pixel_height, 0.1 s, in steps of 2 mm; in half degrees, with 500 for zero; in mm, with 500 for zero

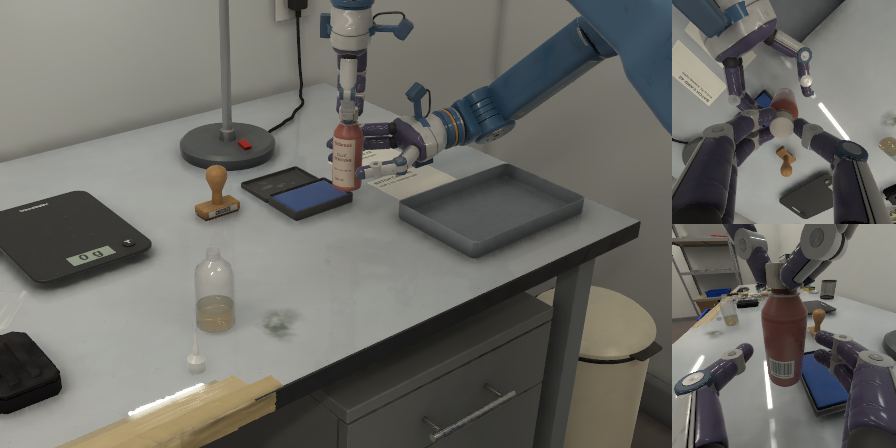R 37 565 1279, -88 14 -45, -46 0 89, 68, tips 0 -43 146, 12 42 147, -12 42 147. L 30 486 1278, 0 100 0, -8 0 -100, 16, tips 0 17 145, 12 -16 146, -12 -17 146. Camera 1404, 1 46 89, 100 -2 0

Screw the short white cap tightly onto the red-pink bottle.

R351159420500500500490t500505500i500495500m500495500 L348107460500500500485t500479491i500517493m500518492
